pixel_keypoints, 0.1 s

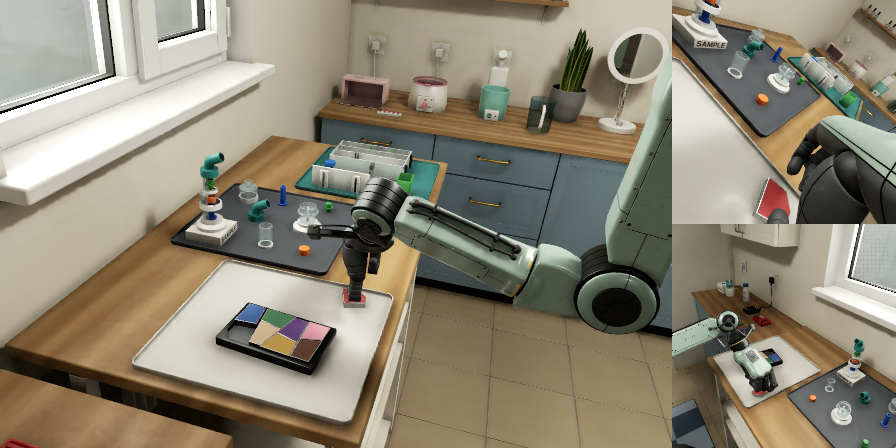R 32 118 1055, -7 88 46, 1 -46 89, 28, tips 22 24 129, 22 89 130, 8 53 89, -13 48 80. Camera 1450, 6 -88 -46

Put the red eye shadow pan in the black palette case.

R520512502516604505515586500t500500499i500499500m500500499r500500500
